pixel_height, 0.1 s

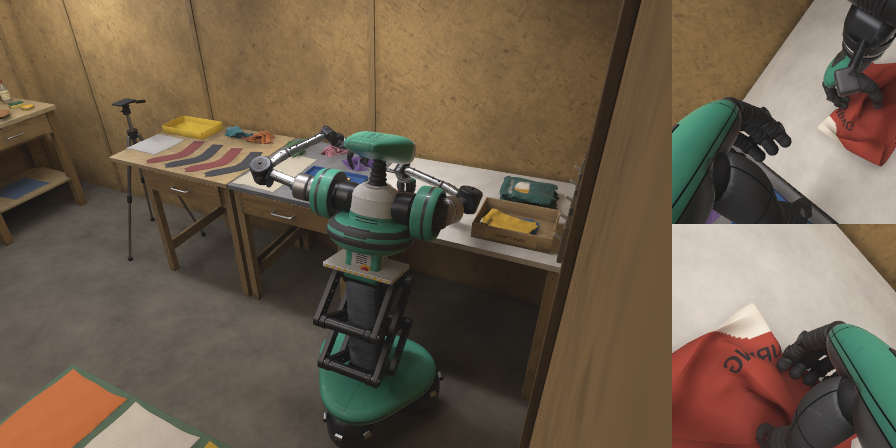R 253 1139 2044, -1 100 -2, 34 2 94, 53, tips 15 13 124, 21 81 125, 4 81 125, -12 81 122, -28 83 109. L 53 963 2050, 15 99 8, -87 17 -46, 52, tips 15 -13 124, 21 -80 125, 4 -81 125, -12 -81 122, -28 -82 109. Base. Camera 1164, -3 53 85, 100 5 0

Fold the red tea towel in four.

R402196024500500500501t500500500i500500500m500500500r500500500l500500500 L358163201500500500501t500500500i500500500r500500500l500501500
